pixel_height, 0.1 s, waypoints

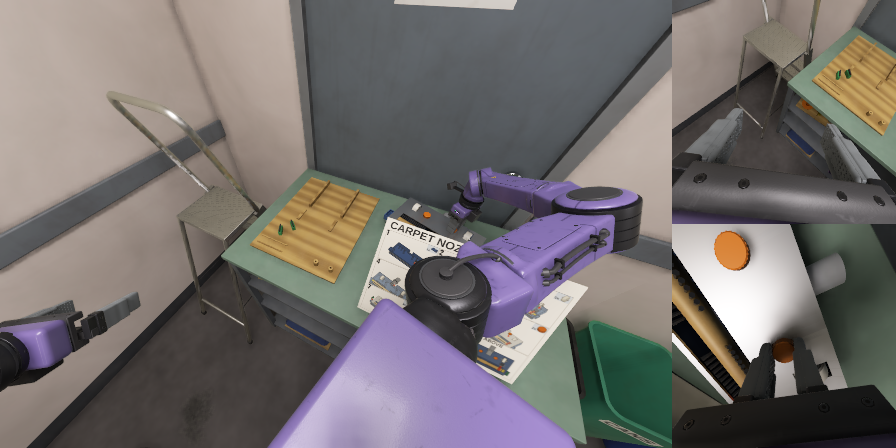R 437 633 535, 0 100 -1, 85 0 52, 25. L -406 381 145, -11 67 73, 99 0 15, 94. Base. Head -49 49. Camera 708, 0 75 66, 100 0 0

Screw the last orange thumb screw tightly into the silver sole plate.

R453226076500565499475 L098305327 B500500501
